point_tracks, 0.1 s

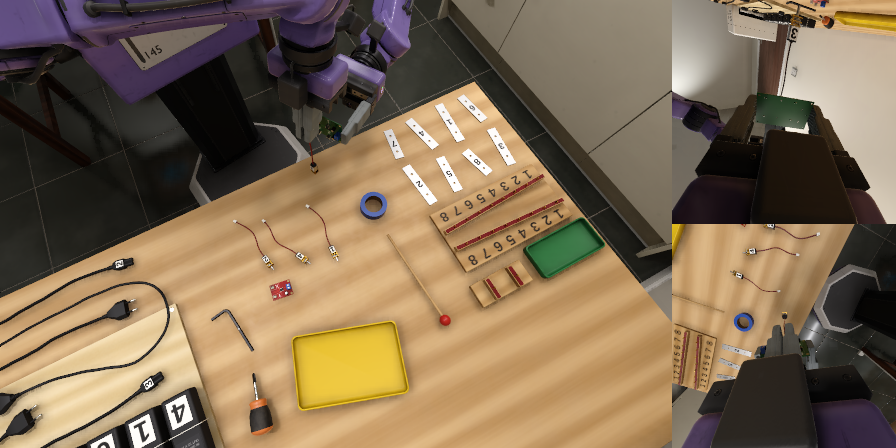R -45 -148 517, -8 48 87, -86 -47 18, 5. L -18 -169 552, -52 81 -26, 85 49 -20, 74. Camera 634, -3 -33 -95
0: (306.9, 58.1, 0.412)
1: (313.1, 131.8, 0.515)
2: (299.7, 125.2, 0.519)
10: (360.3, 72.9, 0.584)
11: (348.4, 134.4, 0.543)
12: (301.0, 110.6, 0.562)

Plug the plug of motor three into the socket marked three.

0: (308.0, 56.2, 0.414)
1: (313.6, 129.3, 0.517)
2: (302.7, 124.2, 0.520)
10: (360.3, 72.9, 0.584)
11: (345.8, 133.1, 0.544)
12: (303.5, 111.8, 0.561)
